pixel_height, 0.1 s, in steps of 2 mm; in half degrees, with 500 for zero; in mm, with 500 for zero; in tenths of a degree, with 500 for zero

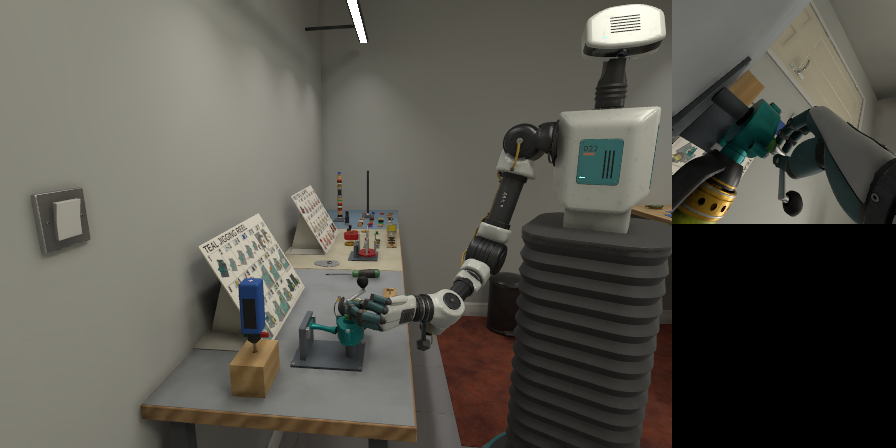R 31 372 824, -92 -20 35, -36 2 -93, 8, tips 14 34 125, 24 59 125, 6 56 125, -10 43 56, -22 42 51. Base. Camera 1300, 0 21 98, 100 2 0

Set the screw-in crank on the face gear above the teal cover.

R352306463500500500492t503522492i498488495m500492496r500500500l501499500 B500500500
